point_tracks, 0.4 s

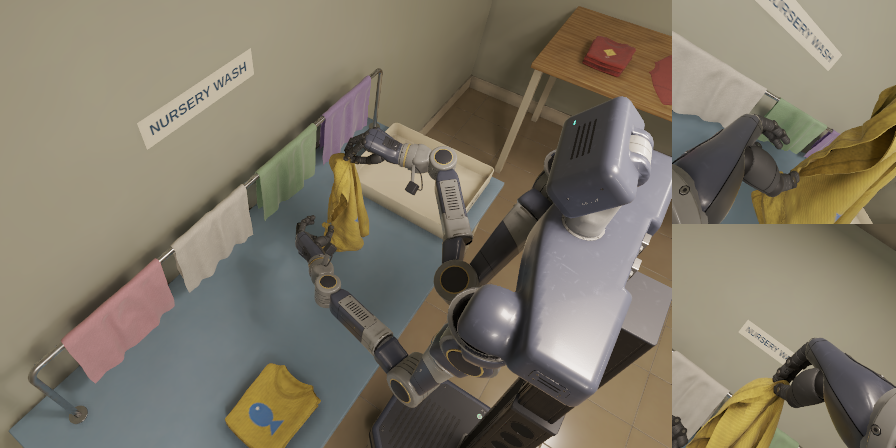R 34 -174 1244, -73 16 66, -58 -66 -48, 0, tips 14 36 125, 23 47 125, 6 49 126, -10 43 56, -22 42 51. L -44 3 1390, 38 -54 75, 91 37 -19, 43, tips 15 -18 124, 23 -76 126, 7 -76 125, -10 -40 66, -21 -39 59. Base. Camera 2218, 3 -61 -79
0: (385.7, 142.2, 1.165)
1: (350.3, 157.9, 1.249)
2: (345.9, 152.2, 1.239)
3: (0.014, 0.036, 0.125)
4: (0.023, 0.047, 0.125)
5: (0.006, 0.049, 0.126)
6: (-0.010, 0.043, 0.056)
7: (-0.022, 0.042, 0.051)
10: (301.7, 248.2, 1.300)
11: (329.7, 228.0, 1.384)
12: (309.8, 219.8, 1.396)
13: (0.015, -0.018, 0.124)
14: (0.023, -0.076, 0.126)
15: (0.007, -0.076, 0.125)
16: (-0.010, -0.040, 0.066)
17: (-0.021, -0.039, 0.059)
base: (0.000, 0.000, 0.000)

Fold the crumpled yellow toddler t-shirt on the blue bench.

0: (385.7, 142.1, 1.165)
1: (350.3, 157.8, 1.249)
2: (345.9, 152.1, 1.239)
3: (0.017, 0.057, 0.117)
4: (0.021, 0.039, 0.121)
5: (0.005, 0.038, 0.120)
6: (-0.010, 0.042, 0.056)
7: (-0.021, 0.042, 0.051)
10: (299.1, 245.5, 1.307)
11: (329.6, 227.3, 1.387)
12: (310.6, 218.2, 1.402)
14: (0.023, -0.076, 0.125)
16: (-0.010, -0.040, 0.067)
17: (-0.021, -0.040, 0.060)
